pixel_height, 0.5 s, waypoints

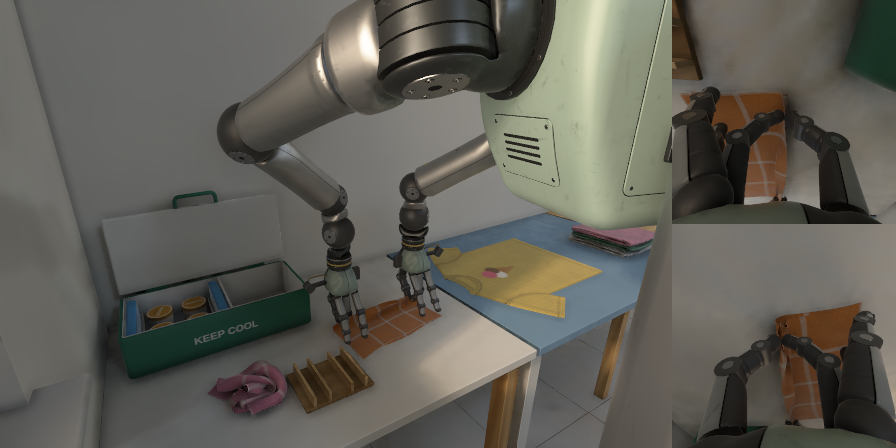R 188 544 915, 0 100 1, 46 2 -89, 0, tips 0 -13 144, 23 84 143, 0 5 146, -23 77 145. L -8 544 811, -1 100 0, -46 0 89, 0, tips 0 10 145, 23 -77 145, 0 -7 147, -23 -78 145. Base. Camera 573, -1 34 94, 100 3 0

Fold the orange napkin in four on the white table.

R410294030t500512494i500503498m500481489r500503499 L339318029t500487494i500497499m500520489r500498499 B500500500
